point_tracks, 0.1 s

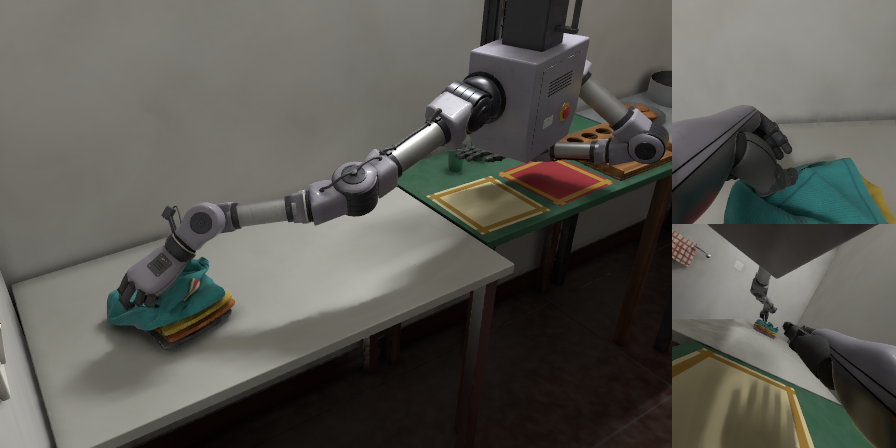R 427 -134 1817, -45 89 10, -77 -34 -55, 29, tips 55 104 74, 30 143 97, 5 154 102, -20 144 98, -44 122 85. L -414 150 1297, -42 66 63, 58 -34 74, 20, tips 15 -29 124, 22 -65 125, 5 -65 125, -11 -40 66, -27 -38 60. Base. Camera 1703, -2 -85 -52
0: (502.2, 139.7, 1.806)
1: (487.7, 180.0, 1.831)
2: (476.9, 173.7, 1.804)
3: (0.055, 0.104, 0.074)
4: (0.030, 0.143, 0.097)
5: (0.005, 0.154, 0.102)
6: (-0.020, 0.144, 0.098)
7: (-0.044, 0.122, 0.085)
10: (148.4, 259.2, 1.222)
11: (142.9, 291.1, 1.312)
12: (127.0, 299.5, 1.282)
13: (0.015, -0.029, 0.124)
14: (0.022, -0.065, 0.125)
15: (0.005, -0.065, 0.125)
16: (-0.011, -0.040, 0.066)
17: (-0.027, -0.038, 0.060)
base: (0.000, 0.000, 0.000)

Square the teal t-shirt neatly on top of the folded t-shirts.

0: (502.2, 139.6, 1.806)
1: (487.7, 179.9, 1.831)
2: (476.9, 173.5, 1.804)
4: (0.030, 0.143, 0.098)
5: (0.005, 0.153, 0.102)
10: (149.8, 263.3, 1.222)
11: (142.8, 292.7, 1.314)
12: (127.3, 301.8, 1.284)
